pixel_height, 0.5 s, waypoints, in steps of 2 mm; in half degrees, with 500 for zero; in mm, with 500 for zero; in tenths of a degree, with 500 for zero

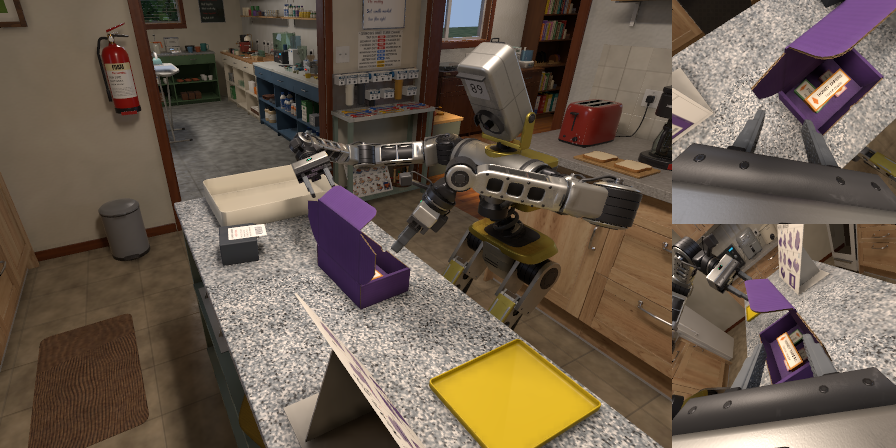R -44 465 1095, 35 38 -86, -92 30 -24, 52. L 145 481 817, -52 84 13, 39 9 92, 52. Base. Camera 1529, 0 47 88, 100 1 0

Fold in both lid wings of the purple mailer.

R314188533539473572500 L381238535492573510500 B500500500
